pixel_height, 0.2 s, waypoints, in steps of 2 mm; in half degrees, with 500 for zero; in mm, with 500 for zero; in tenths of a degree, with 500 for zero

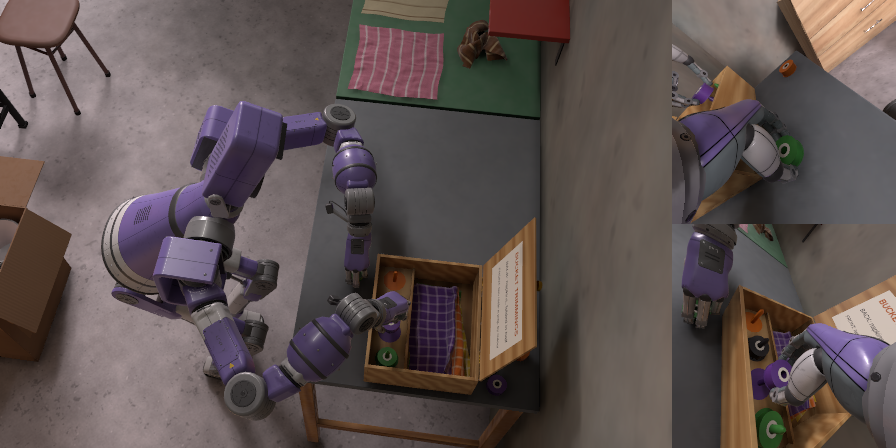R 120 1668 667, 12 98 -12, 71 0 70, 41, tips 15 18 124, 24 75 125, 6 74 125, -11 43 56. L 38 1784 858, 9 100 -1, 10 0 99, 45, tips 15 -17 124, 24 -76 125, 6 -77 125, -10 -40 66. Base. Camera 2583, -1 87 49, 100 1 0

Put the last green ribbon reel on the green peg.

R390321454500500500485t501514497i499493499m500494499r500500500 L354270399500500500493t500499500i500502500m500505500r500500500 B500500500
